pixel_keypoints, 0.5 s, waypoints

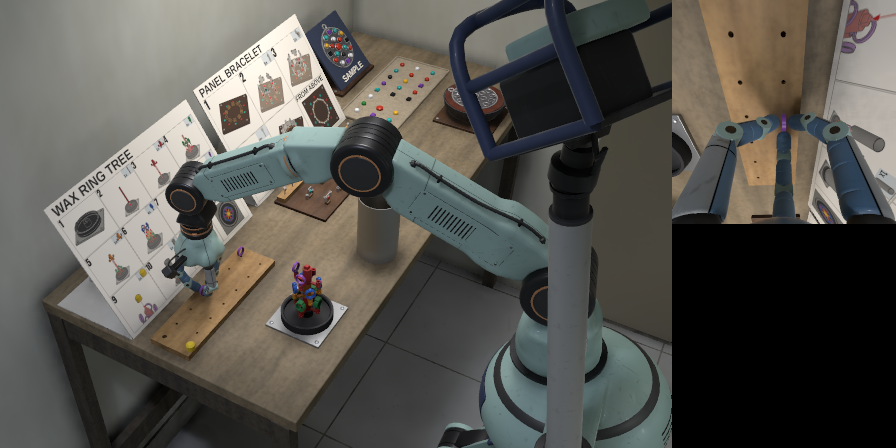R -262 122 1615, -2 74 67, -51 -58 63, 13, tips 0 -15 146, 13 7 146, -13 7 146. Base. Camera 1186, 1 -76 -65

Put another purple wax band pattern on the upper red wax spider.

R363524500371595503366585497t500510500i493496500m507496500 B500500500
